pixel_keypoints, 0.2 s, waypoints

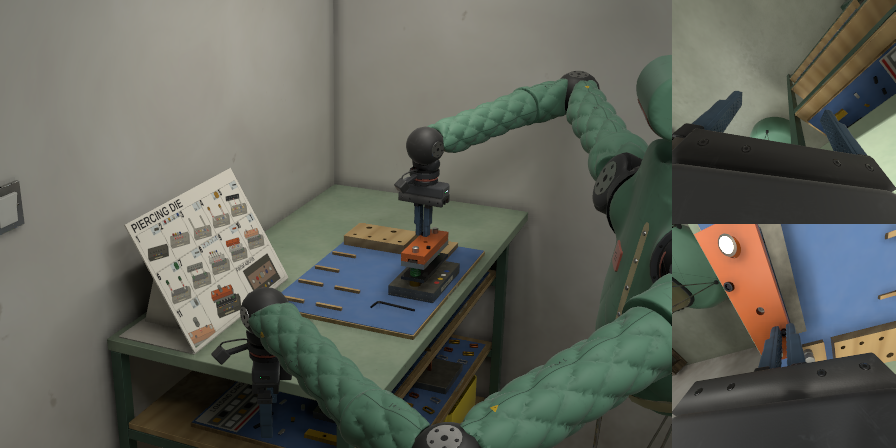R 206 15 2294, 1 94 35, -87 -17 46, 8. L -124 351 1792, 1 94 35, 0 -35 94, 110. Base. Camera 960, 0 -94 -35

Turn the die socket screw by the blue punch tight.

R587436499593509501578508498 L430694500435752500430808500 B500500500
